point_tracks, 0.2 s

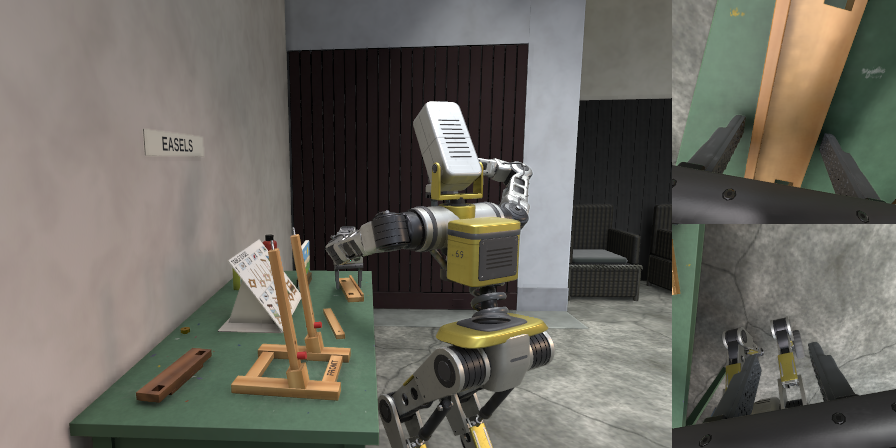R 382 -22 1607, 1 99 14, 90 -7 44, 50. L 51 245 1777, 2 99 14, -99 4 -13, 78. Base. Camera 1198, -1 -99 -14
0: (441.1, 183.7, 1.590)
1: (432.6, 217.5, 1.591)
2: (448.0, 216.2, 1.622)
10: (347.3, 254.8, 1.761)
11: (335.6, 284.9, 1.771)
12: (359.8, 283.5, 1.784)
base: (0.000, 0.000, 0.000)

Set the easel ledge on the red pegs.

10: (347.3, 254.8, 1.760)
11: (340.5, 284.6, 1.774)
12: (354.9, 283.8, 1.781)
